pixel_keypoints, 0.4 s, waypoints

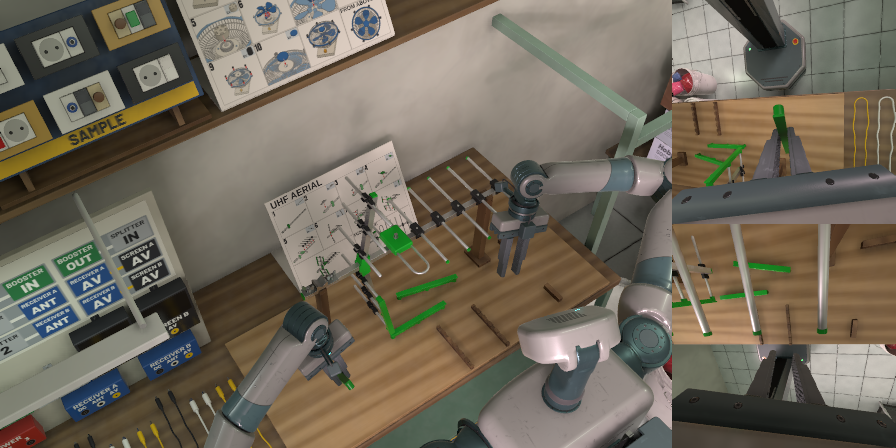R 429 113 1724, -4 83 56, 95 -14 29, 30. L 10 342 1565, 27 57 78, -76 62 -18, 14. Base. Camera 1666, -6 -64 -77

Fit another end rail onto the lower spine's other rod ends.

R648494455620561435643570432 L529625471553657472558645468 B500500500
